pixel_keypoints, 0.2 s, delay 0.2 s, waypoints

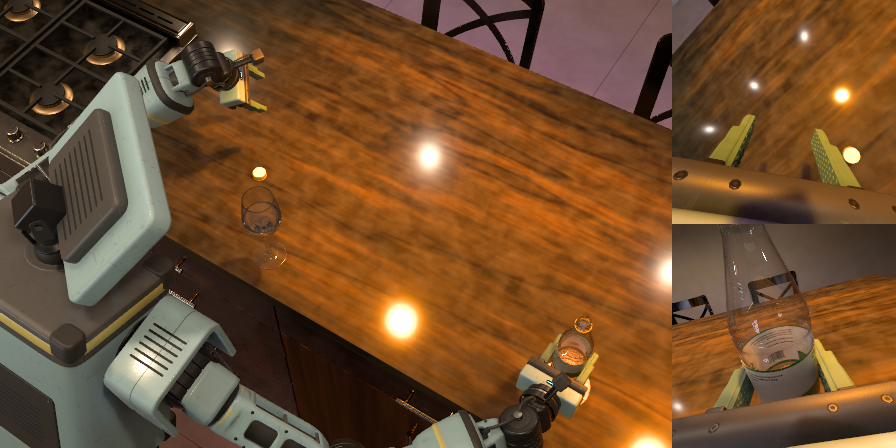R 439 233 1720, 59 -59 56, 81 46 -37, 59. L -168 -288 2049, 47 14 87, 8 98 -20, 66. Camera 2600, -6 -57 -82

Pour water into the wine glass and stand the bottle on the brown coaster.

R706762503717679502754708504 L392278500424330500421275500
